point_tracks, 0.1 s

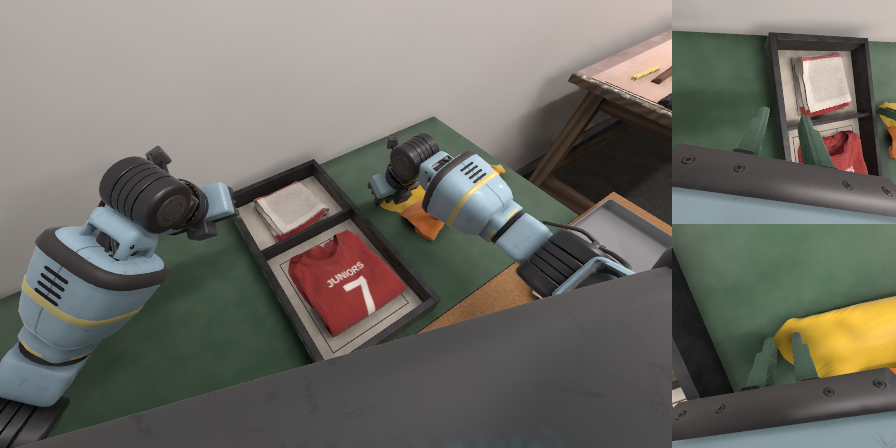R 120 -61 786, -15 33 93, 91 -32 26, 20. L -209 -12 569, 6 11 99, 95 -30 -2, 36. Base. Head -15 52. Camera 1398, 0 -61 -79
0: (397.9, 176.8, 0.674)
1: (375.2, 201.4, 0.781)
2: (388.7, 196.7, 0.791)
10: (187.2, 206.3, 0.450)
11: (236.3, 212.1, 0.568)
12: (207.6, 221.2, 0.570)
base: (0.000, 0.000, 0.000)
head: (-0.263, 0.909)

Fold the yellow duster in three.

0: (398.1, 177.9, 0.678)
1: (376.1, 202.1, 0.785)
2: (388.2, 198.0, 0.794)
10: (187.5, 206.1, 0.450)
11: (236.5, 211.9, 0.569)
12: (207.8, 221.1, 0.570)
